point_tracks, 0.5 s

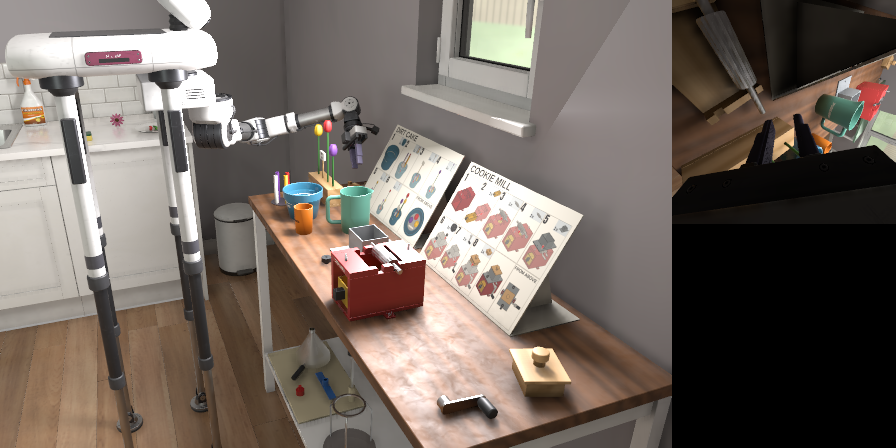R 75 -216 2050, 9 95 -31, 43 -32 -85, 27. Base. Camera 716, -1 -92 -39
0: (352.7, 131.9, 2.087)
1: (353.1, 164.8, 2.070)
2: (359.1, 159.4, 2.030)
base: (0.000, 0.000, 0.000)

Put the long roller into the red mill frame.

0: (351.9, 140.6, 2.098)
1: (351.8, 173.3, 2.078)
2: (358.3, 167.9, 2.039)
